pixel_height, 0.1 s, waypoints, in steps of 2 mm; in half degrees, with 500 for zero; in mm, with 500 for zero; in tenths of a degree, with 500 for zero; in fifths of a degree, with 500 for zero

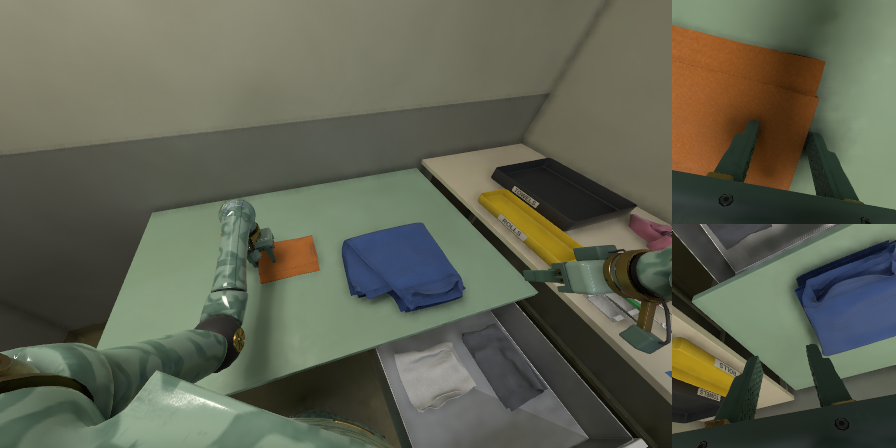R 410 387 234, -4 85 52, -100 0 -8, 44. L -231 599 413, 9 100 2, -96 10 -25, 47. Base. Head 15 46. Camera 1415, 0 72 69, 100 0 0

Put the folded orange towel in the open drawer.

R543274514500500500500 L263260407500500500500 B500500500 E498499
